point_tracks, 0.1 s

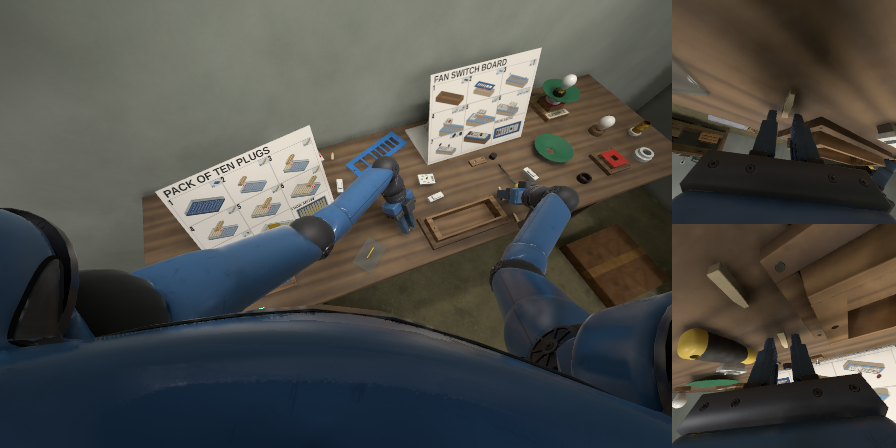R 587 -105 900, 0 -19 98, -100 0 0, 22. L 234 9 846, 44 72 54, 68 -66 33, 22. Base. Camera 789, 0 -44 -90
0: (529.9, 195.8, 0.782)
1: (510.3, 192.8, 0.900)
2: (498.2, 192.8, 0.900)
10: (395.5, 197.2, 0.781)
11: (410.7, 221.4, 0.853)
12: (403.1, 229.9, 0.839)
base: (0.000, 0.000, 0.000)

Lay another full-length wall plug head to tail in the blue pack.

0: (529.3, 195.6, 0.784)
1: (510.1, 192.6, 0.902)
2: (497.9, 192.6, 0.902)
10: (395.9, 197.7, 0.782)
11: (411.1, 221.8, 0.854)
12: (403.5, 230.3, 0.840)
